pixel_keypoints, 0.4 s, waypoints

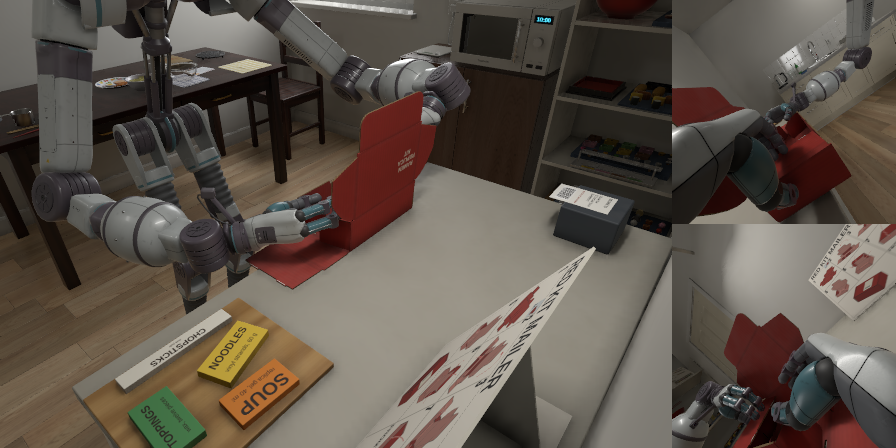R -27 -46 947, 69 -41 59, 70 19 -69, 34, tips 22 31 153, 29 85 155, 6 85 154. L 121 -116 1070, -22 93 28, 66 -7 75, 53, tips 21 -22 153, 30 -96 154, 6 -95 154. Base. Camera 565, -2 -84 -54

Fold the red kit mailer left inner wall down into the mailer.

R444511506478470507498478503t495498501i500500500m497501501 L556359480559428499542439512t500495500i500502500m500501500 B500500500
